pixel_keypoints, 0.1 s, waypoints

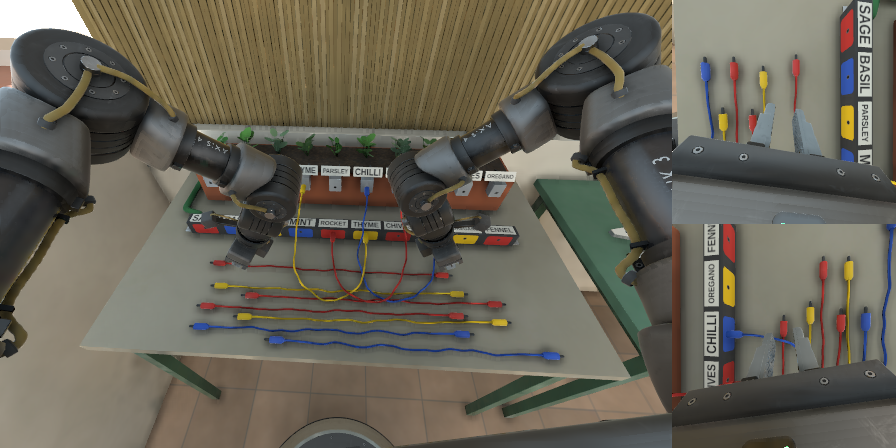R 260 81 652, 46 49 74, 17 77 -62, 25. L -224 76 654, -45 45 77, 27 -75 60, 25. Base. Camera 648, 0 -67 -75

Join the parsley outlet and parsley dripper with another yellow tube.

R600528516609555503615580500 L409521516400547503393570500 B500500500
